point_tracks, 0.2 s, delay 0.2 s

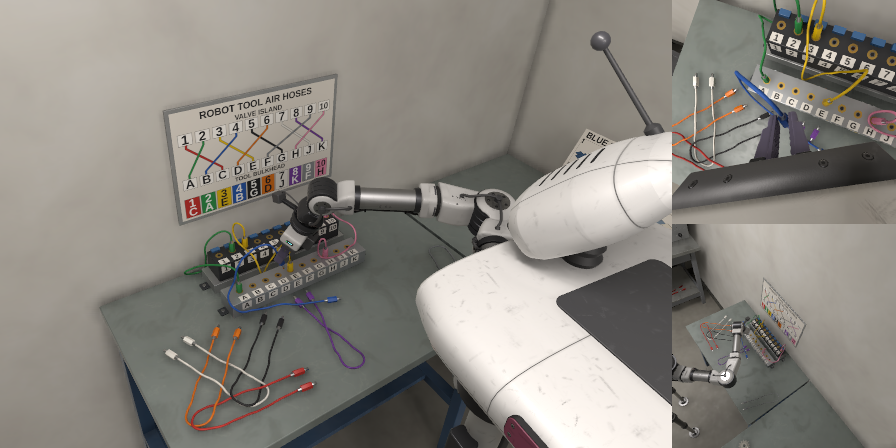R -131 76 1313, -46 60 65, 36 -55 76, 14. Base. Camera 1025, 6 -80 -60
0: (301.6, 224.5, 1.235)
1: (277.7, 258.7, 1.300)
2: (283.8, 250.4, 1.326)
base: (0.000, 0.000, 0.000)

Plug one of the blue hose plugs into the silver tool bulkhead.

0: (281.5, 238.8, 1.213)
1: (256.0, 252.9, 1.304)
2: (262.7, 249.3, 1.316)
